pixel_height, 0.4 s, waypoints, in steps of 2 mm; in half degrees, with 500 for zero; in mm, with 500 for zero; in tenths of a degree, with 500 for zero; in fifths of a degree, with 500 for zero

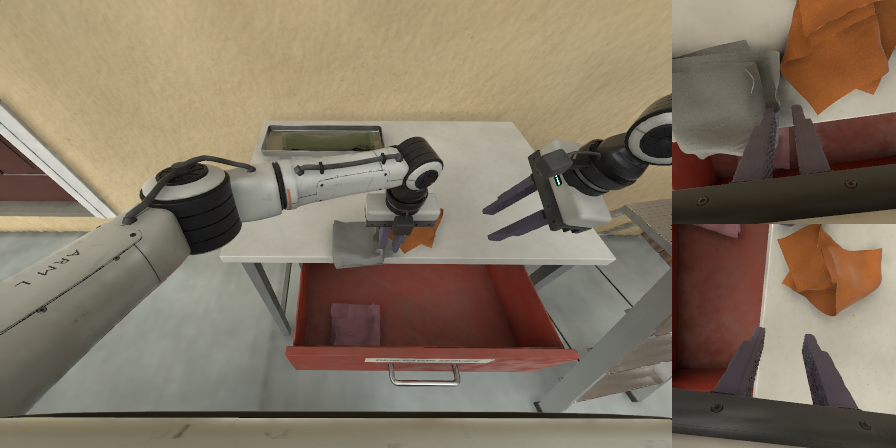R 311 396 313, -17 95 26, 3 -26 97, 45. L 123 505 330, 1 100 9, 100 -1 -1, 20. Base. Head 0 52. Camera 1328, 0 79 62, 100 0 0

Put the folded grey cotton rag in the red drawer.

R494222466499500499500 L391242418500500499499 B500500500 E500501
